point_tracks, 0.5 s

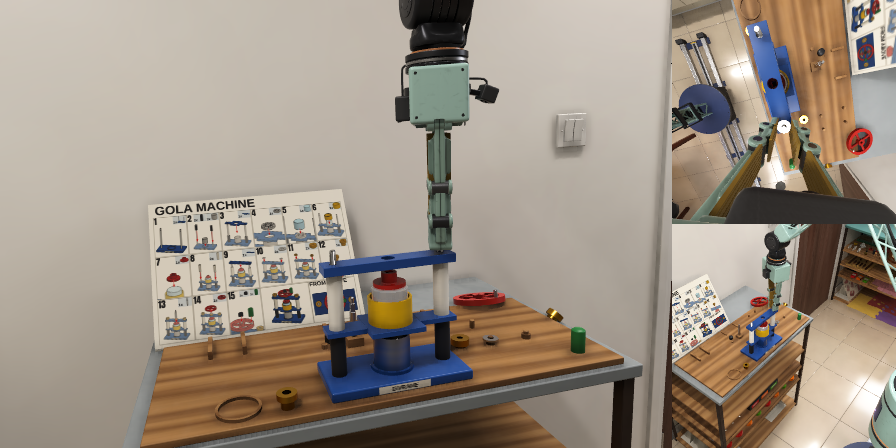R 159 12 769, 6 98 18, 15 -19 97, 24. Base. Camera 1270, -6 -98 -18
0: (437.3, 151.9, 0.747)
1: (439.5, 233.8, 0.747)
2: (438.1, 228.0, 0.790)
base: (0.000, 0.000, 0.000)

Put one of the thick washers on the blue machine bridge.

0: (437.4, 156.7, 0.748)
1: (439.5, 237.7, 0.753)
2: (438.3, 232.9, 0.787)
